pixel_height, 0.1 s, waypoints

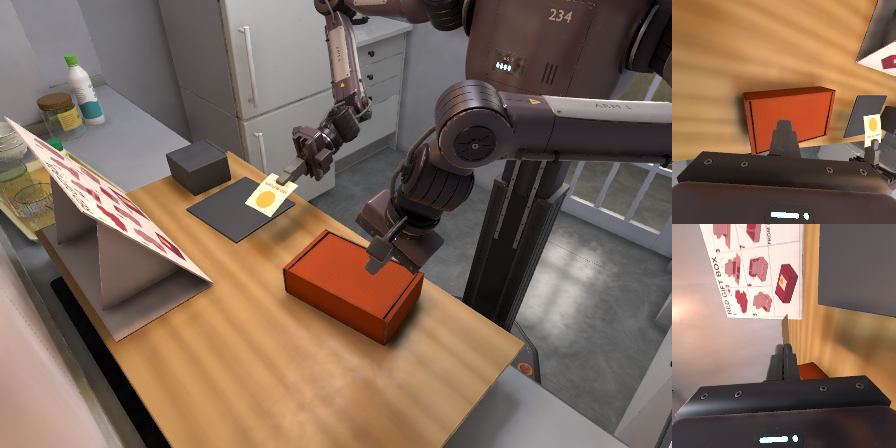R -114 502 750, -61 25 -75, 16 97 19, 0. L 56 469 469, -29 93 24, -71 -38 60, 0. Camera 711, 0 64 77, 100 1 0

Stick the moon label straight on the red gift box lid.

R332224199500498500501 L374263243500500500501
